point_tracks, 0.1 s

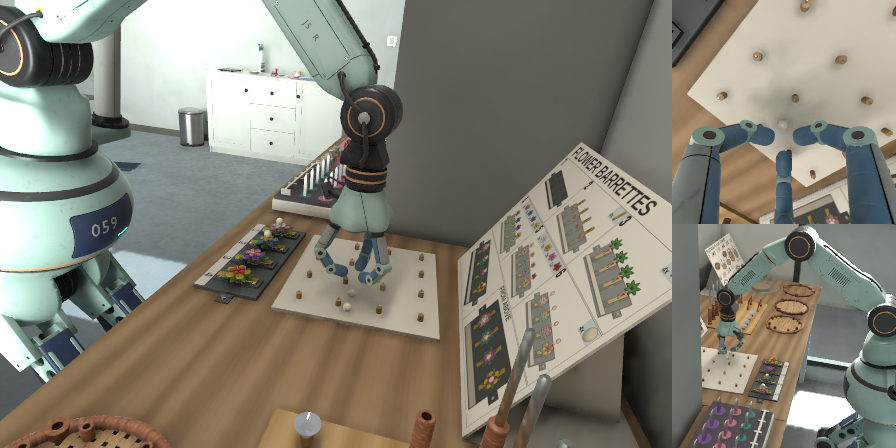R 31 82 647, -7 91 40, 99 2 13, 23, tips 0 -20 133, 17 10 133, -17 10 133. Base. Camera 383, 8 -91 -41
0: (361.8, 204.0, 0.599)
1: (340.7, 274.3, 0.644)
2: (367.6, 274.4, 0.650)
3: (0.000, -0.020, 0.133)
4: (0.017, 0.010, 0.133)
5: (-0.017, 0.010, 0.133)
base: (0.000, 0.000, 0.000)

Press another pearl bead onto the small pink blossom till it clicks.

0: (360.1, 209.5, 0.603)
1: (339.3, 279.0, 0.648)
2: (366.1, 279.1, 0.654)
